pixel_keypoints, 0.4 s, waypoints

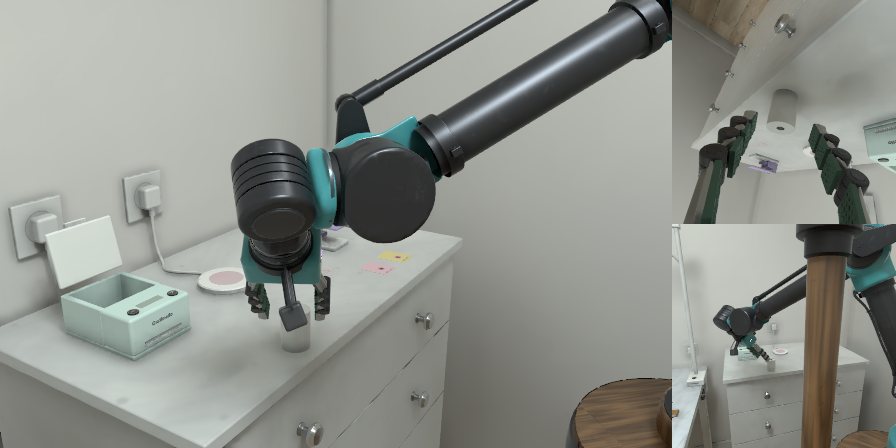R -57 106 782, 1 54 84, -100 -2 2, 60. Camera 439, 1 -95 -32

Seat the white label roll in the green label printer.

R448562519485628517425626517
